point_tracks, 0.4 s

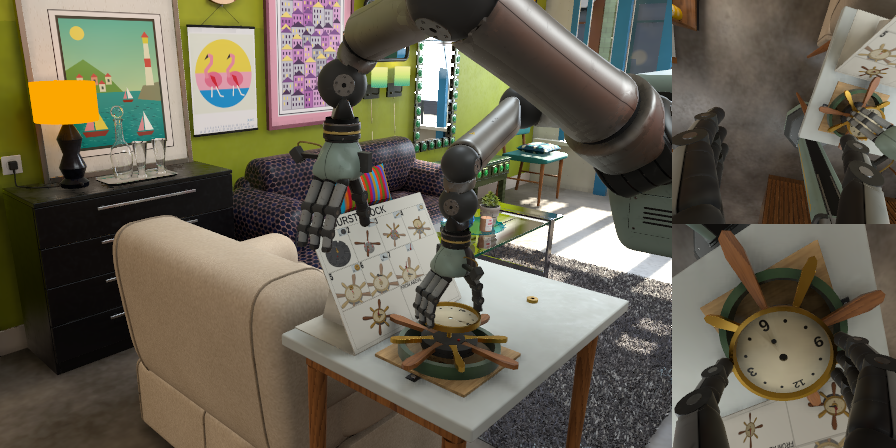R 241 182 1236, -1 96 30, -92 11 -39, 119, tips 0 -69 145, 23 63 147, 0 67 147, -23 63 147. L 8 7 976, -1 96 29, 56 -23 79, 126, tips 0 76 145, 23 -74 147, 0 -74 147, -23 -74 147. Base. Camera 640, 1 -96 -29
0: (453.5, 256.0, 1.201)
1: (477.0, 304.1, 1.263)
2: (421.3, 315.5, 1.210)
3: (0.000, -0.069, 0.145)
4: (0.023, 0.063, 0.147)
5: (0.000, 0.067, 0.147)
6: (-0.023, 0.063, 0.147)
10: (340.7, 155.5, 0.942)
11: (363.2, 217.2, 1.034)
12: (314.1, 238.5, 0.918)
13: (0.000, 0.076, 0.145)
14: (0.023, -0.074, 0.147)
15: (0.000, -0.074, 0.147)
16: (-0.023, -0.074, 0.147)
base: (0.000, 0.000, 0.000)

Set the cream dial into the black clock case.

0: (453.2, 258.3, 1.202)
1: (473.6, 306.9, 1.262)
2: (423.9, 316.9, 1.214)
3: (0.000, -0.060, 0.147)
4: (0.023, 0.058, 0.148)
5: (0.000, 0.066, 0.148)
6: (-0.023, 0.056, 0.148)
10: (341.0, 155.4, 0.943)
11: (363.5, 217.1, 1.035)
12: (314.4, 238.3, 0.919)
